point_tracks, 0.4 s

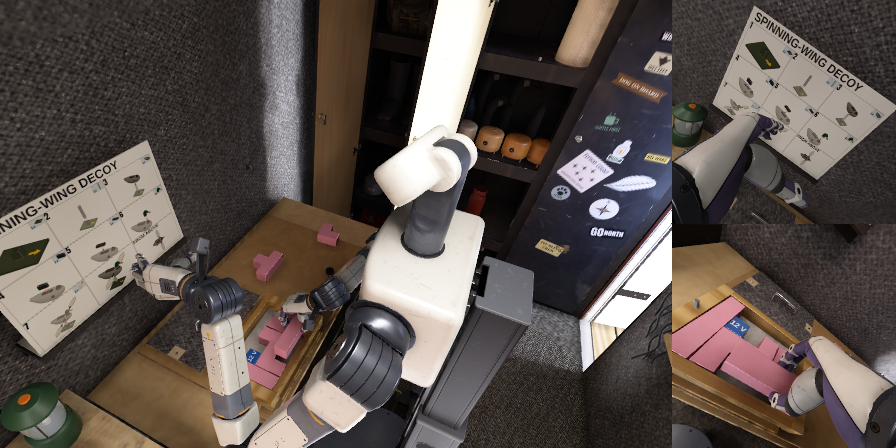R -123 304 1128, -8 76 64, -91 -32 27, 35, tips 15 20 124, 23 71 126, 7 71 125, -10 42 56, -22 42 51. L -371 73 834, -28 -33 90, 96 -10 26, 96, tips 15 12 123, 21 -106 124, 4 -106 125, -13 -107 122, -28 -104 102. Base. Camera 1841, 7 -76 -65
0: (294.0, 299.1, 1.051)
1: (302.0, 328.1, 1.121)
2: (285.7, 320.8, 1.136)
3: (0.015, 0.020, 0.124)
4: (0.023, 0.071, 0.126)
5: (0.007, 0.071, 0.125)
6: (-0.010, 0.042, 0.056)
7: (-0.022, 0.042, 0.051)
10: (159.5, 281.0, 0.726)
11: (195.1, 252.6, 0.849)
12: (138.7, 259.1, 0.819)
13: (0.015, 0.012, 0.123)
14: (0.021, -0.106, 0.124)
15: (0.004, -0.106, 0.125)
16: (-0.013, -0.107, 0.122)
17: (-0.028, -0.104, 0.102)
base: (0.000, 0.000, 0.000)

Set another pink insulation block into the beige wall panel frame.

0: (294.3, 302.3, 1.051)
1: (300.1, 330.0, 1.123)
2: (288.1, 324.6, 1.134)
3: (0.016, 0.036, 0.121)
4: (0.023, 0.062, 0.124)
5: (0.006, 0.064, 0.123)
6: (-0.011, 0.042, 0.057)
7: (-0.021, 0.041, 0.051)
10: (159.6, 280.9, 0.726)
11: (195.1, 252.6, 0.849)
12: (138.8, 259.0, 0.819)
